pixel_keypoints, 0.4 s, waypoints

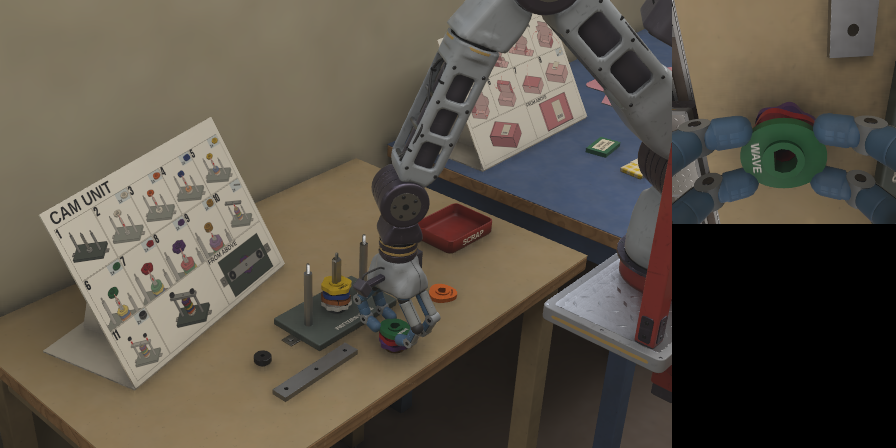R 96 176 1597, 0 87 49, -72 -34 61, 35, tips 18 -26 130, 18 25 130, -18 24 130, -18 -24 130. Base. Camera 1746, 1 -87 -49

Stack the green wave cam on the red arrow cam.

R560567500572672499544650501t500497500i500503500m500503500r500497500
